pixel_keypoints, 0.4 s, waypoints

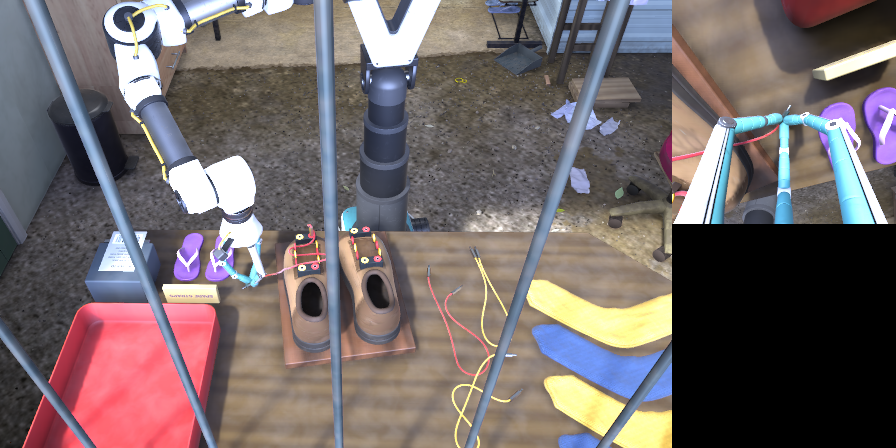R -187 122 1306, 2 69 72, -63 -55 55, 2, tips 0 -10 199, 4 4 199, -6 4 198. Base. Camera 1835, -2 -69 -72

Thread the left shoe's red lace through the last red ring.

R406518491415577493412571490t500507498i494495497m506495497 B500501500
